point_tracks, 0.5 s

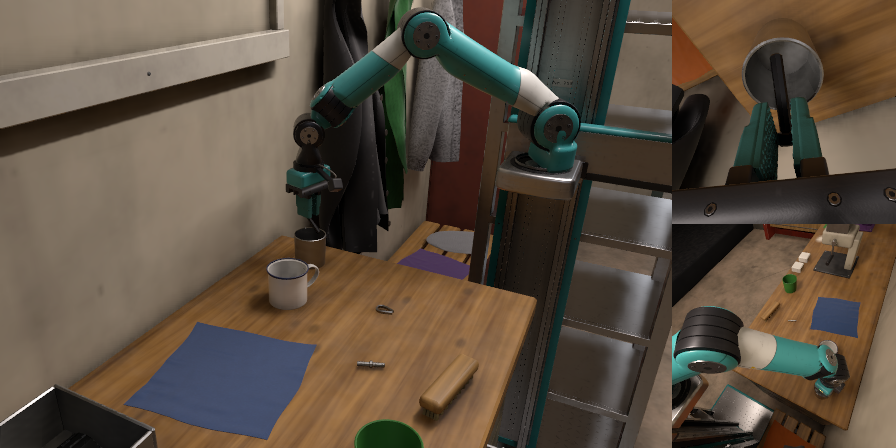R -64 -33 1357, -3 91 42, -66 30 -69, 15. Camera 671, 2 -91 -42
0: (307.7, 159.7, 1.306)
1: (312.4, 206.8, 1.369)
2: (302.0, 211.0, 1.345)

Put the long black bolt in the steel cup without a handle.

0: (317.0, 184.7, 1.311)
1: (311.7, 227.5, 1.381)
2: (305.8, 230.1, 1.368)
